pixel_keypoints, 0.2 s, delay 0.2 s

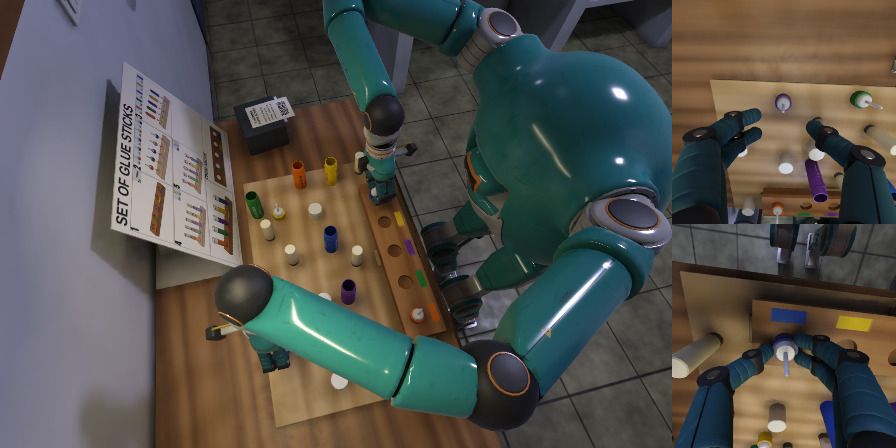R 94 -79 875, 3 50 87, 39 80 -47, 21, tips 0 -20 145, 12 19 146, -12 19 146. L -107 200 654, 1 49 87, -22 -85 48, 49, tips 0 34 145, 12 -33 147, -12 -32 146. Base. Camera 780, -1 -49 -87

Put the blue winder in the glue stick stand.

R542401502536443498541456506t500508497i500492498m500492497 L427643513437642509441695513t500498500i500502500m500502500
